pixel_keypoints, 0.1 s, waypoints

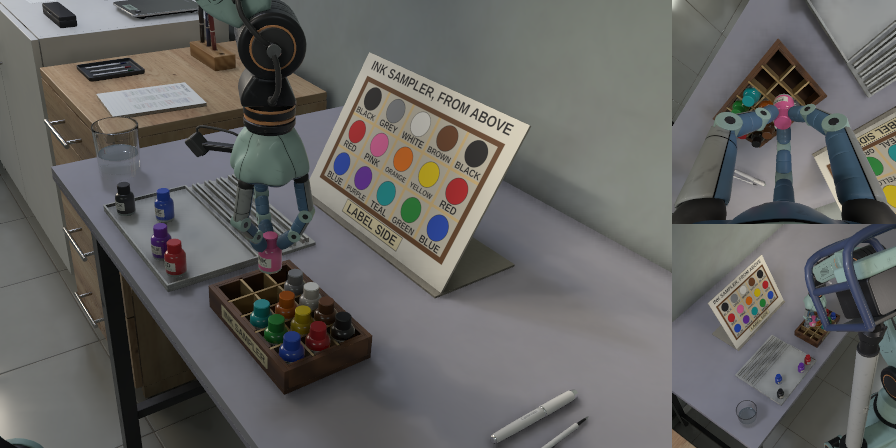R -83 15 900, -5 86 51, 65 -36 67, 15, tips 0 -16 147, 12 7 146, -14 8 147. Base. Camera 1343, 4 -86 -51

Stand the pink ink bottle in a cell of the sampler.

R436393496430527501442519490t500511495i486492492m514490491 B499500500
